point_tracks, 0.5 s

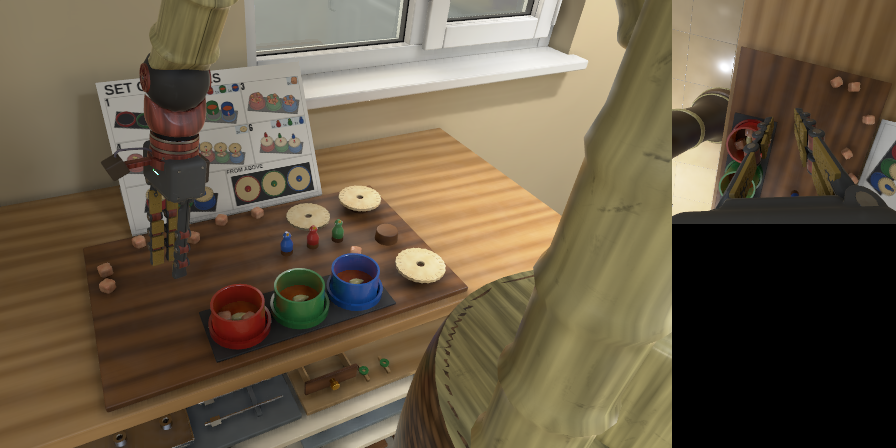R -251 52 777, -18 85 49, -66 -47 58, 33. Base. Camera 651, 6 -80 -59
0: (172.7, 187.3, 0.718)
1: (179.6, 265.8, 0.762)
2: (163.0, 248.0, 0.793)
base: (0.000, 0.000, 0.000)

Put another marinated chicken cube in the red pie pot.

0: (118.5, 183.8, 0.796)
1: (123.6, 259.7, 0.820)
2: (98.3, 249.4, 0.836)
